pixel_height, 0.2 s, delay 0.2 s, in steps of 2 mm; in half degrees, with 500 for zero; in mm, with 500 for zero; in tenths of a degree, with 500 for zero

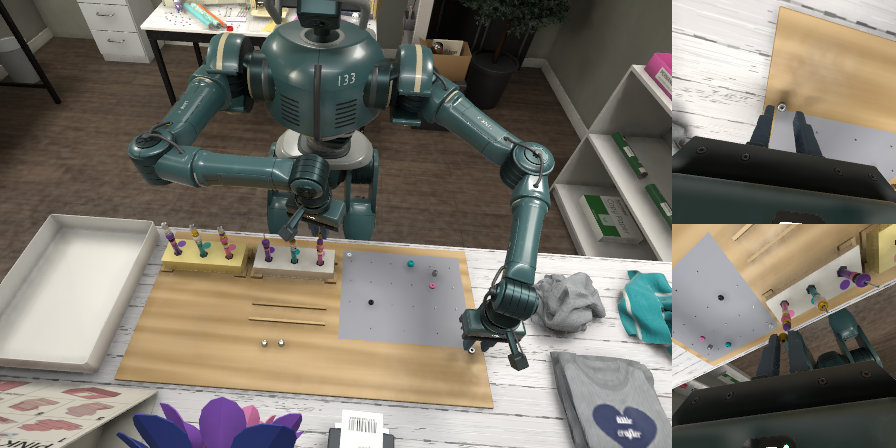R -13 657 517, 8 98 19, -93 1 36, 13. L 332 796 321, 0 100 0, -100 0 6, 28. Base. Camera 1647, 3 77 64, 100 -3 0

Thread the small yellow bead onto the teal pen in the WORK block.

R291225493500485500497 B500500500
